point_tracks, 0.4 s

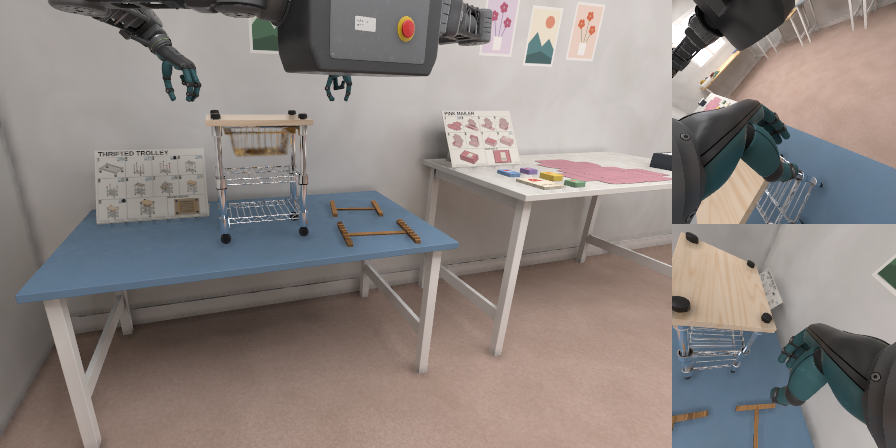R 11 -477 1424, -1 94 35, -93 -14 35, 41, tips 15 19 124, 24 75 125, 6 75 125, -10 40 66. L -449 -372 1100, -1 94 35, -96 -11 25, 42, tips 16 -18 124, 23 -75 126, 6 -75 125, -10 -41 66. Base. Camera 529, 2 -94 -34
0: (338.3, 61.8, 1.382)
1: (345.5, 96.6, 1.413)
2: (330.4, 96.2, 1.434)
3: (0.015, 0.019, 0.124)
4: (0.024, 0.075, 0.125)
5: (0.006, 0.075, 0.125)
6: (-0.010, 0.040, 0.066)
10: (175.1, 50.1, 1.058)
11: (171.6, 95.0, 1.108)
12: (189.8, 95.5, 1.092)
13: (0.016, -0.018, 0.124)
14: (0.023, -0.075, 0.126)
15: (0.006, -0.075, 0.125)
16: (-0.010, -0.041, 0.066)
base: (0.000, 0.000, 0.000)

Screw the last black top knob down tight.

0: (368.4, 60.1, 1.385)
1: (374.9, 94.8, 1.415)
2: (359.5, 94.5, 1.437)
3: (0.015, 0.018, 0.124)
4: (0.024, 0.076, 0.126)
10: (155.6, 42.9, 0.996)
11: (153.2, 90.9, 1.047)
12: (171.5, 91.4, 1.029)
16: (-0.010, -0.041, 0.065)
